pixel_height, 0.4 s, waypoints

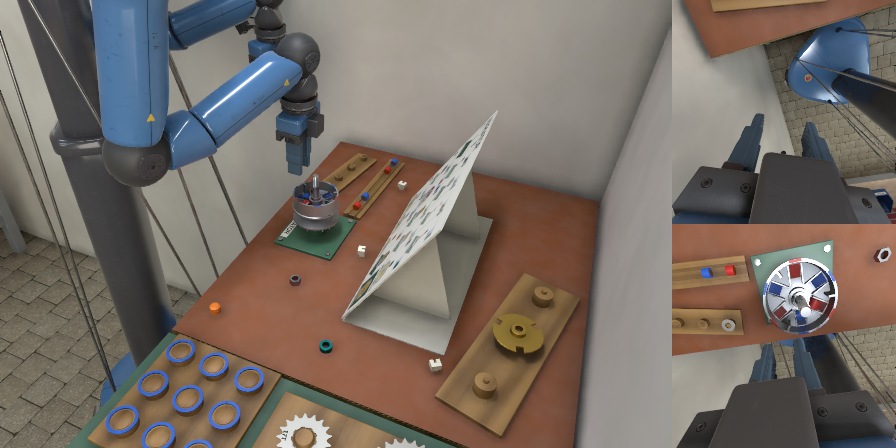R -67 564 909, -3 100 4, -39 2 -92, 24. L -135 529 1167, 2 100 0, -76 1 -65, 49. Base. Camera 704, 1 62 79, 100 -1 0

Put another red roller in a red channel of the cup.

R330164110505506514500 L275091175500500500500 B500500500
